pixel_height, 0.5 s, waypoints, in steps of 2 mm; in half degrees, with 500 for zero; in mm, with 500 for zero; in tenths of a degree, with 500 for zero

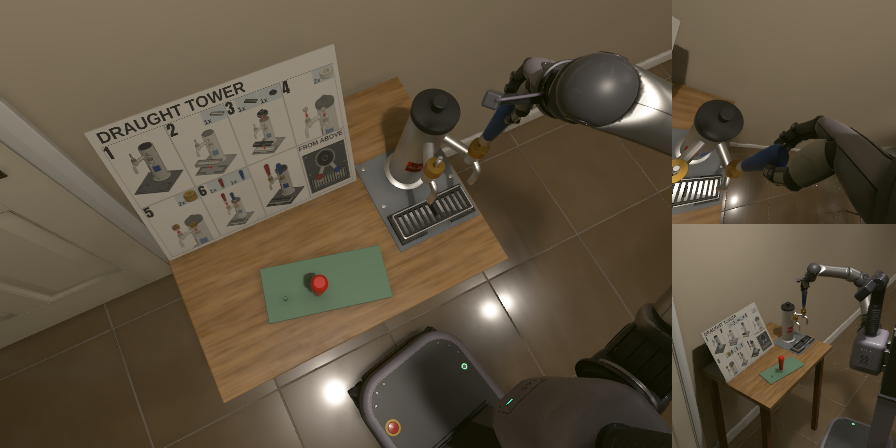R 290 526 354, -1 100 -1, 23 1 97, 25, tips 12 20 104, 20 58 105, 5 58 105, -8 34 49. Base. Camera 1668, 6 95 31, 100 -7 0

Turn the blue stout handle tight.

R510106571501462499509t499494500i500504500m500504500r500500501 B500500500
